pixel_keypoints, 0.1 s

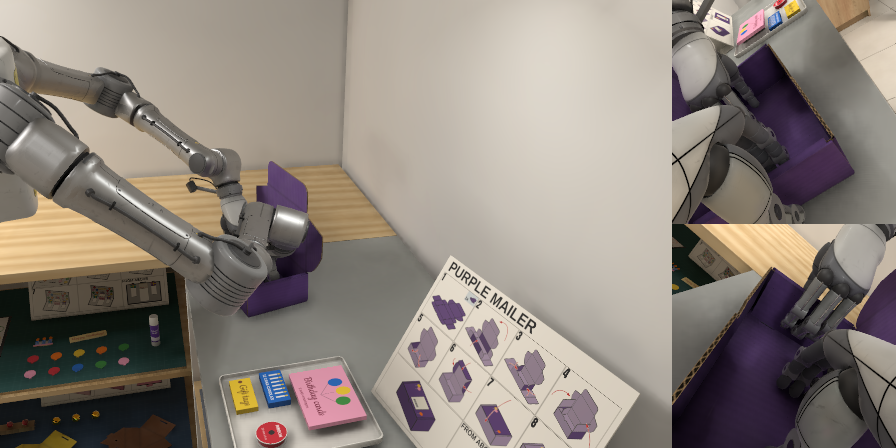R -162 148 1552, -3 90 43, -39 -41 82, 59, tips 13 14 134, 25 89 135, 7 89 135, -11 89 131. L -254 79 1652, -7 87 48, -54 -44 72, 31, tips 15 -29 135, 25 -76 136, 6 -77 136, -12 -76 132. Base. Camera 817, 3 -90 -43

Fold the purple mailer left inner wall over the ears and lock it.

R430530502436610500426584503t499497500i501500501m500503501r500500500 L398483508396541503403553506t501495500i500500500m500502500r500501500 B500500500
